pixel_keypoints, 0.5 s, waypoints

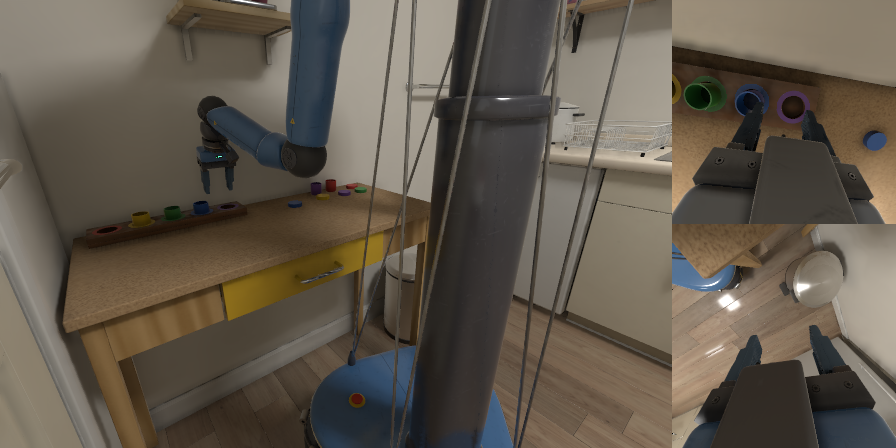R 410 -158 1122, -2 90 44, -30 -43 85, 70. L -353 -112 942, -16 81 56, 81 -22 54, 56. Base. Camera 1078, -2 -93 -36

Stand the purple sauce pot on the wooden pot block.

R619382500 L440379625450427616427432617
